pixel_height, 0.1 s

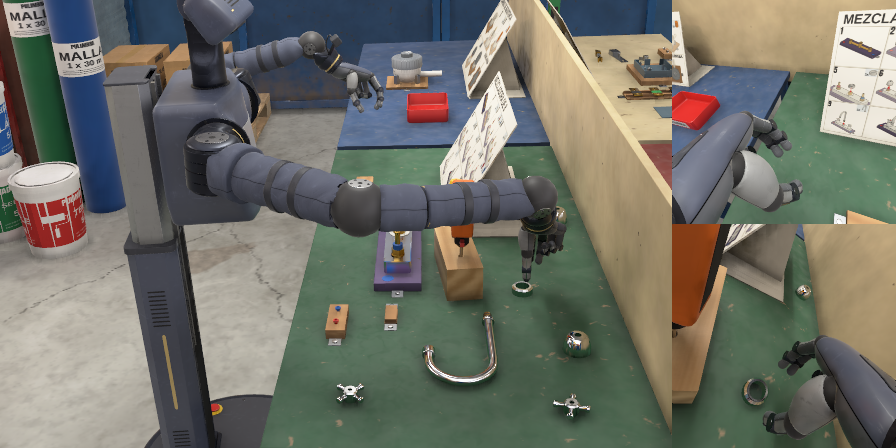R 334 774 1378, -3 100 2, 41 -1 91, 56, tips 15 12 125, 23 84 126, 6 83 126, -10 40 66, -21 39 60. L 52 665 2103, 25 87 -43, -86 0 -51, 38, tips 15 -21 124, 23 -74 125, 6 -73 126, -10 -41 66, -21 -39 60. Base. Camera 838, -2 43 90, 100 6 0

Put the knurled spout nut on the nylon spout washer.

R530268055498493497499t500502500i500499500m500498500r500500499l500500499 L368105173t501500500i500500500r500500499l501500499 B500500500
